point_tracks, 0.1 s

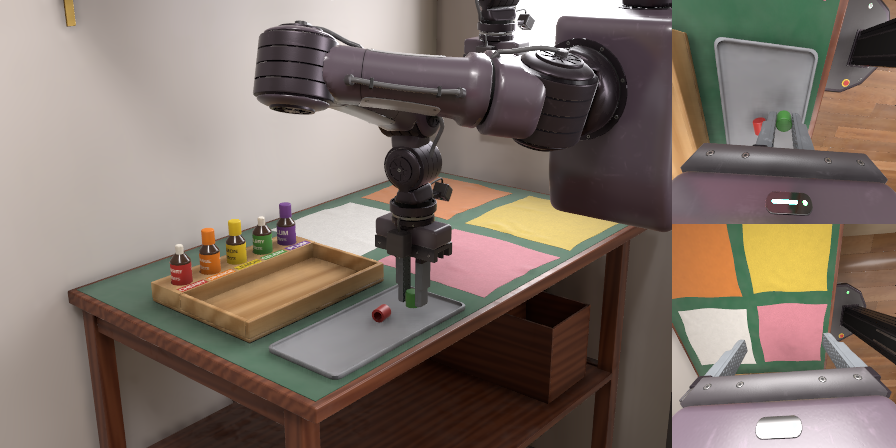R 289 -215 1627, 2 95 32, 75 20 -63, 110. L 118 109 1366, 3 94 33, 75 20 -63, 21. Base. Camera 598, -3 -94 -33
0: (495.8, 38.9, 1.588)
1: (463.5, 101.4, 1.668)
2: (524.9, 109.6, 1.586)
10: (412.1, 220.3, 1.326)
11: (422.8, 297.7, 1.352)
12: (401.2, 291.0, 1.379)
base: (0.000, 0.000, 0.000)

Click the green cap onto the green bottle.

0: (495.9, 38.8, 1.588)
1: (463.7, 101.3, 1.668)
2: (525.0, 109.5, 1.586)
10: (404.4, 199.5, 1.326)
11: (412.7, 276.6, 1.355)
12: (396.4, 271.8, 1.375)
